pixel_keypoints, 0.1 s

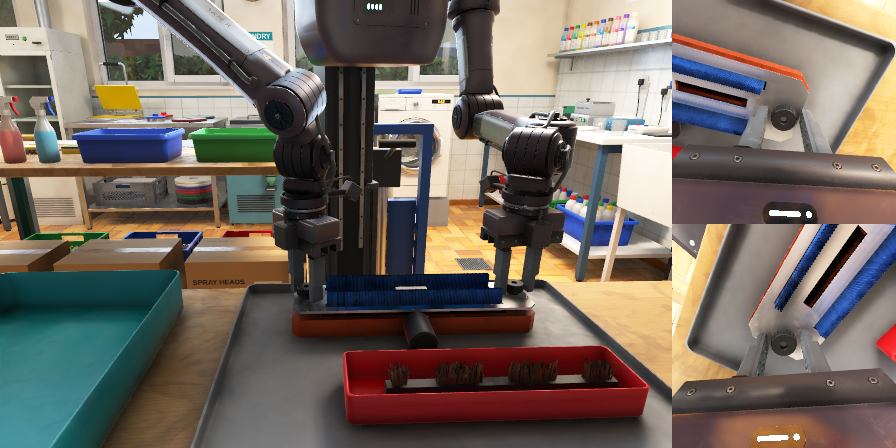R -46 100 675, 0 95 30, 64 23 -73, 38. L 282 95 686, 0 95 31, 97 -7 22, 38. Base. Camera 366, 0 -95 -31

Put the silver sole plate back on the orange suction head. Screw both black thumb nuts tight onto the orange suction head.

R468484499466591480473598521 L686480500681587494670590506
